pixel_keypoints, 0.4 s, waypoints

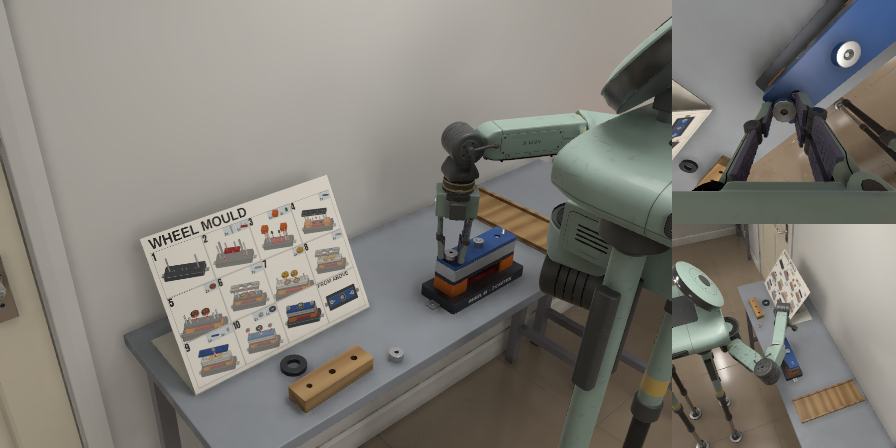R 245 56 1365, 0 86 51, 99 6 -9, 28. Base. Camera 865, 0 -86 -50

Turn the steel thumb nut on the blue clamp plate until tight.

R619464500603530513624547488 B500500500
